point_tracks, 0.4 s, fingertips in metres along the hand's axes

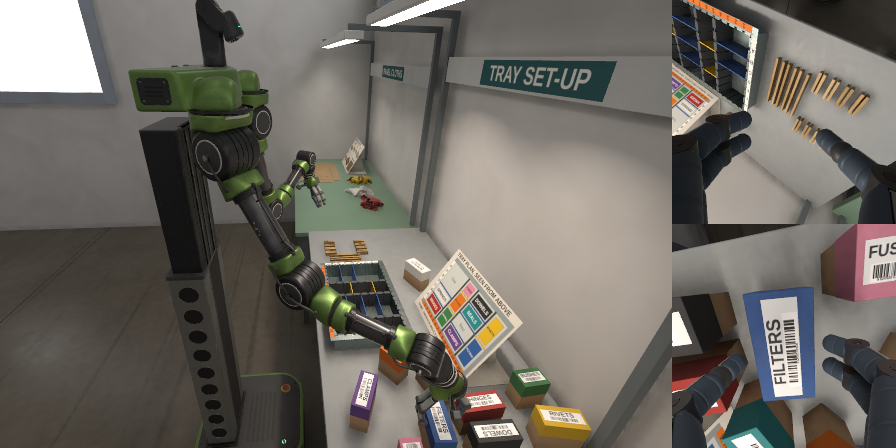R 271 499 857, -2 89 45, -100 0 -4, 70, tips 0 -44 145, 12 43 146, -12 43 146. L -82 -103 1663, 37 93 4, -30 7 95, 59, tips 0 39 145, 12 -38 147, -12 -38 146. Base. Camera 1791, 2 -89 -45
0: (447.3, 383.7, 0.803)
1: (456.2, 414.4, 0.859)
2: (422.0, 415.1, 0.855)
3 thumb: (0.000, -0.044, 0.145)
4 index: (0.012, 0.043, 0.146)
5 middle: (-0.012, 0.043, 0.146)
10: (309.8, 180.4, 1.658)
11: (316.8, 203.7, 1.701)
12: (320.7, 201.6, 1.625)
13 thumb: (0.000, 0.039, 0.145)
14 index: (0.012, -0.038, 0.147)
15 middle: (-0.012, -0.038, 0.146)
base: (0.000, 0.000, 0.000)

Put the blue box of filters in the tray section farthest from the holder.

0: (446.5, 388.6, 0.810)
1: (452.4, 418.9, 0.865)
2: (424.5, 419.5, 0.862)
3 thumb: (0.000, -0.035, 0.145)
4 index: (0.012, 0.035, 0.146)
5 middle: (-0.012, 0.035, 0.146)
10: (309.8, 180.5, 1.658)
11: (316.8, 203.7, 1.701)
12: (320.8, 201.6, 1.625)
